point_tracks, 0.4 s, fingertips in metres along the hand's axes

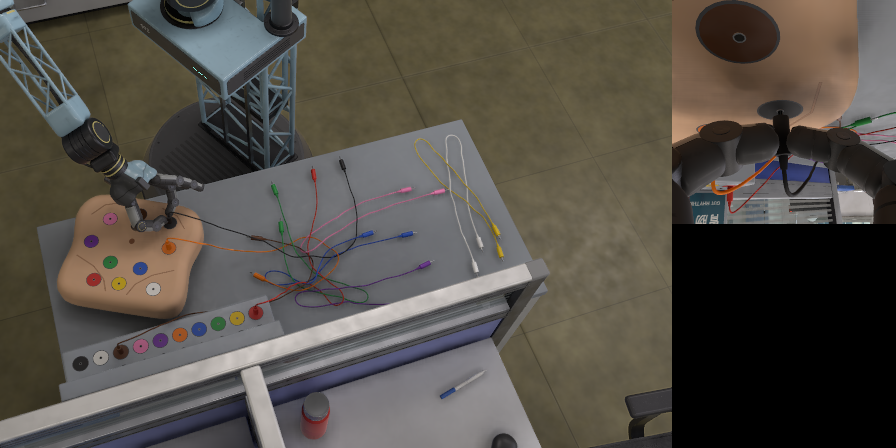R -411 -16 1924, 52 61 60, 50 -78 36, 5, tips 0 -16 158, 30 103 173, 0 12 161, -30 102 173. Base. Camera 1811, 6 -48 -88
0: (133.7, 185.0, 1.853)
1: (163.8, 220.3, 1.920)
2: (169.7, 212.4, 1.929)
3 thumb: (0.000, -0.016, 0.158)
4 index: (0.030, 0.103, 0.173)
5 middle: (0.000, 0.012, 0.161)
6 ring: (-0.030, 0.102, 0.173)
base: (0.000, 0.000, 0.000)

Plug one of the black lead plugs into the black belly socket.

0: (134.8, 187.5, 1.863)
1: (165.3, 221.8, 1.932)
2: (170.0, 215.4, 1.939)
3 thumb: (0.000, -0.002, 0.149)
4 index: (0.030, 0.103, 0.172)
5 middle: (0.000, -0.010, 0.147)
6 ring: (-0.030, 0.103, 0.172)
